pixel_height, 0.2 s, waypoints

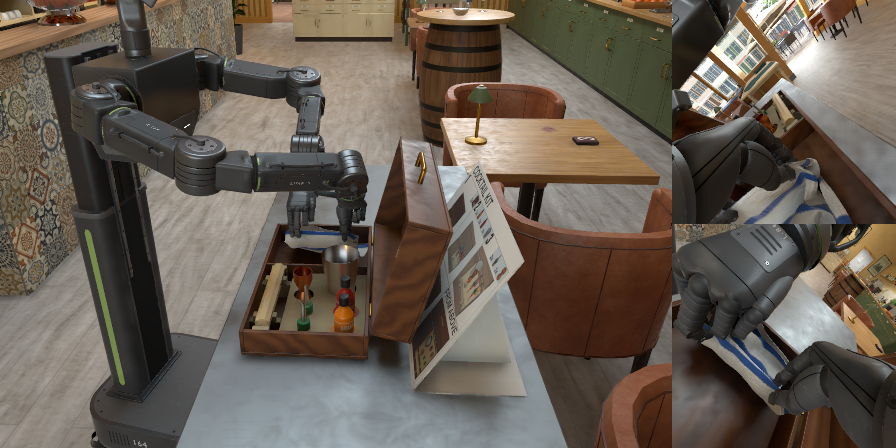R 16 609 1151, -1 99 -10, 7 10 99, 0, tips 14 28 105, 20 41 105, 5 41 105, -8 36 47, -18 35 43. L -99 608 1160, -1 99 -14, 7 14 99, 0, tips 10 -31 104, 20 -40 105, 5 -43 105, -9 -36 47, -18 -35 43. Base. Camera 694, 0 45 89, 100 1 0

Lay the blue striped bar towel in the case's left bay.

R344251054495500500500t504540477i493481490m498483489r500499500l500500500 L294250054492500500500t508464478i493517491m498517488r500500500l500501500 B500500500
